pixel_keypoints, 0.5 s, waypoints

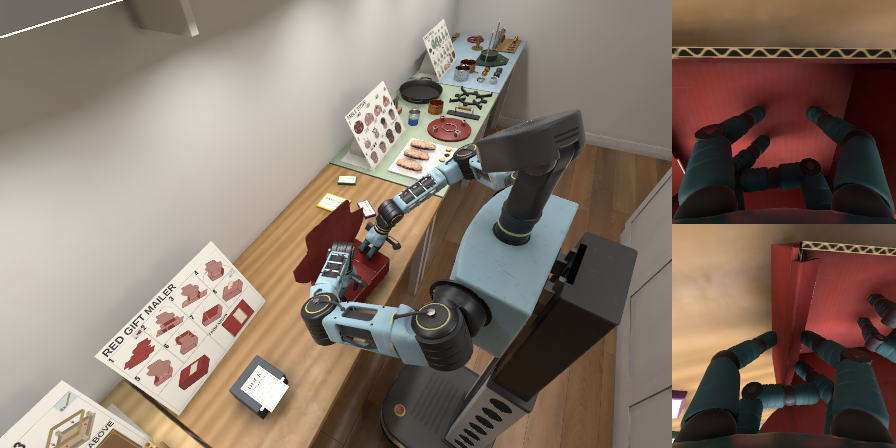R 123 105 1265, -27 65 71, -59 47 -65, 21, tips 18 -13 131, 19 24 131, -19 19 129, -19 23 95. L 37 239 1204, 7 68 73, -64 59 -49, 42, tips 19 31 132, 19 -27 132, -19 -24 132, -19 -27 85. Base. Camera 1059, -7 -68 -73

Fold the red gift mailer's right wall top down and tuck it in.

R542515503533539502530545513t500517493i501497499m500485494r500502497 L507571506505607507513593503t500497500i500500501m500501501r500500499 B500500500
